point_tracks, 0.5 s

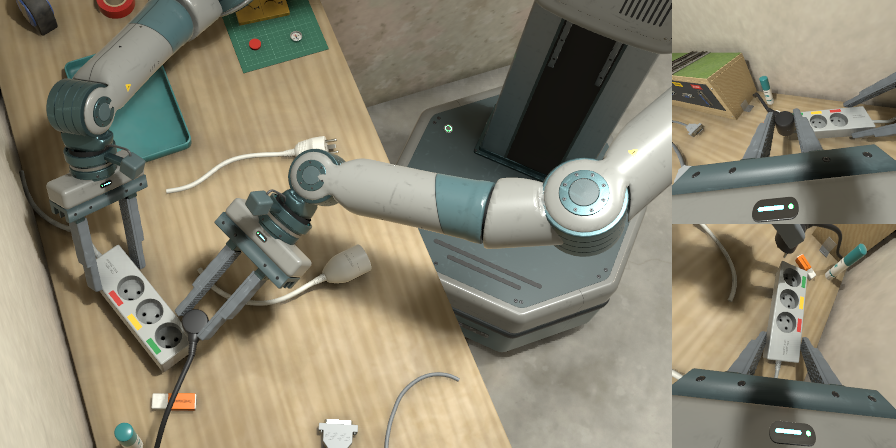R -321 67 1439, 6 85 52, -71 40 -58, 64. L -189 130 1344, -65 74 17, -69 -67 27, 35. Camera 1396, 4 -40 -91
0: (99.6, 197.5, 1.377)
1: (138.8, 256.6, 1.464)
2: (90.3, 281.5, 1.415)
10: (252.3, 253.8, 1.323)
11: (182.6, 304.2, 1.351)
12: (209.1, 332.7, 1.336)

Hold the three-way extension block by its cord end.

0: (121.7, 200.7, 1.379)
1: (158.5, 259.4, 1.464)
2: (117.1, 282.7, 1.422)
10: (252.4, 256.1, 1.329)
11: (185.3, 308.9, 1.355)
12: (206.9, 332.1, 1.343)
